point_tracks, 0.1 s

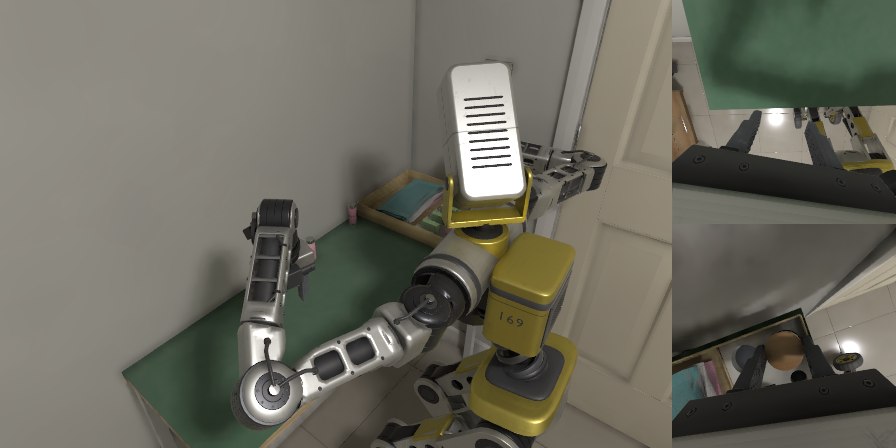R 491 -100 1536, 32 64 70, 64 39 -66, 49. L -97 153 936, 1 79 61, 83 -35 43, 61. Base. Camera 886, -6 -83 -56
0: (482.9, 165.0, 1.453)
1: (477.8, 188.3, 1.559)
2: (496.0, 195.8, 1.513)
10: (280.9, 254.9, 0.862)
11: (303.7, 291.9, 0.954)
12: (267.6, 309.3, 0.919)
base: (0.000, 0.000, 0.000)

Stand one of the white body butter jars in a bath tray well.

0: (482.8, 166.4, 1.455)
1: (478.5, 190.0, 1.559)
2: (494.9, 196.8, 1.518)
10: (280.9, 254.8, 0.862)
11: (303.7, 291.8, 0.954)
12: (267.5, 309.1, 0.918)
